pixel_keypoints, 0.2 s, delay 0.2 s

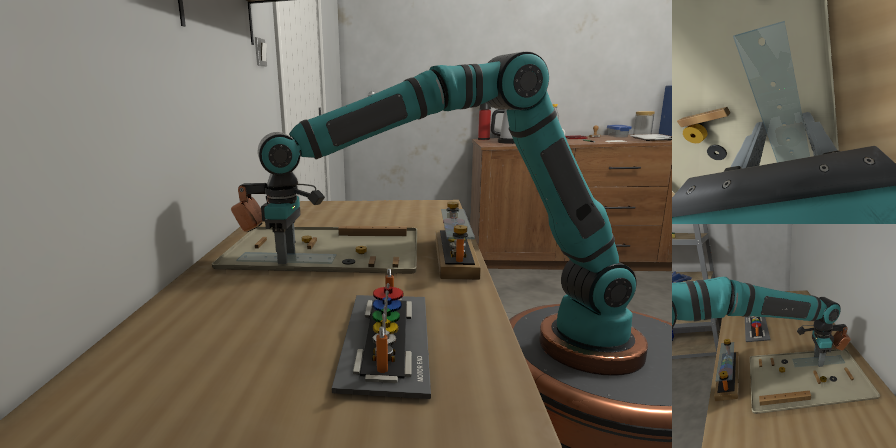R -111 66 1038, 5 96 27, -19 28 -94, 52. Camera 1160, -5 -96 -27

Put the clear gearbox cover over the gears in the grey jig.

R445450495453522491445536500
